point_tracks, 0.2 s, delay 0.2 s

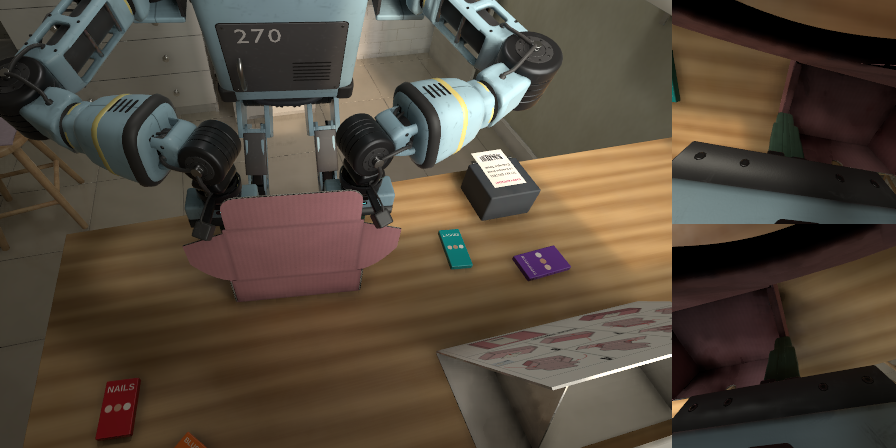R -187 32 740, -4 65 76, -99 7 -11, 0. L 34 15 764, -4 64 77, -99 8 -11, 0. Base. Camera 683, 3 -64 -77
0: (220.5, 194.7, 0.648)
1: (237.8, 240.4, 0.741)
2: (226.6, 241.3, 0.739)
10: (358.7, 185.9, 0.672)
11: (348.0, 231.6, 0.763)
12: (358.5, 230.7, 0.765)
base: (0.000, 0.000, 0.000)

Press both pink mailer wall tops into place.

0: (221.5, 200.3, 0.657)
1: (238.3, 244.5, 0.750)
2: (227.1, 245.4, 0.748)
10: (358.6, 190.9, 0.680)
11: (348.2, 235.0, 0.772)
12: (358.6, 234.2, 0.774)
